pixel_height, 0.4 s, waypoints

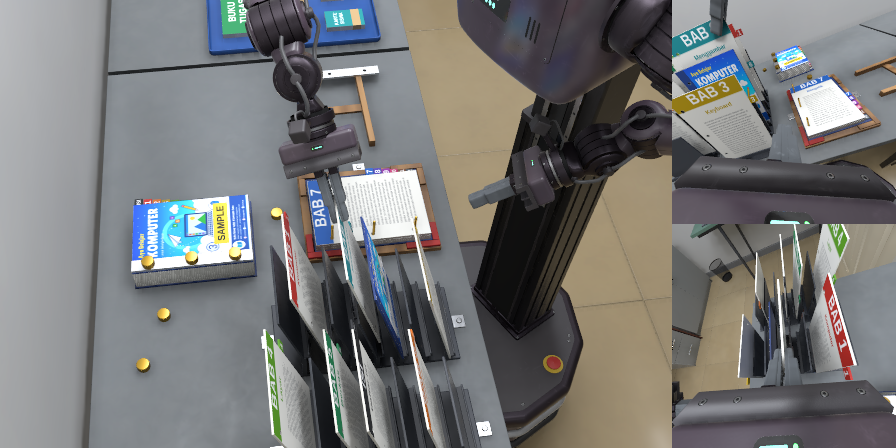R 8 978 715, 28 74 -61, -96 26 -12, 3. L 237 1079 817, -86 51 -9, 12 35 93, 0. Base. Camera 1252, 0 82 58, 100 0 0

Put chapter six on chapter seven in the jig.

R329157295500500500497 L476198173500500500500 B500500500
